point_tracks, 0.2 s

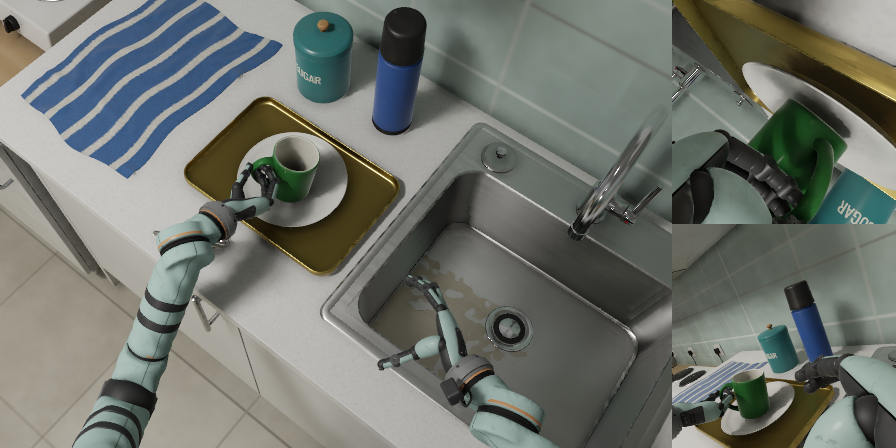R 78 131 945, -88 -10 47, 32 -85 42, 81, tips 13 -24 96, 17 103 96, 4 103 98. L -138 -90 1171, 0 -84 54, -96 -15 -24, 5, tips 9 -31 104, 19 -46 104, 4 -51 106. Camera 1088, 2 -47 -88
0: (478.1, 335.1, 0.889)
1: (381.4, 353.5, 0.924)
2: (402.7, 286.5, 0.966)
3: (0.013, -0.024, 0.096)
4: (0.017, 0.103, 0.096)
5: (0.004, 0.103, 0.098)
10: (248.9, 229.9, 1.106)
11: (246.3, 168.6, 1.168)
12: (260.8, 171.1, 1.174)
13: (0.009, -0.031, 0.104)
14: (0.019, -0.046, 0.104)
15: (0.004, -0.051, 0.106)

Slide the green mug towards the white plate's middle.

0: (478.0, 335.4, 0.888)
1: (381.2, 353.8, 0.923)
2: (402.6, 286.8, 0.965)
3: (0.013, -0.024, 0.095)
5: (0.004, 0.102, 0.098)
10: (245.5, 229.5, 1.112)
11: (244.4, 169.0, 1.176)
12: (256.0, 171.2, 1.181)
13: (0.018, -0.061, 0.088)
14: (0.016, -0.029, 0.096)
15: (0.004, -0.036, 0.099)
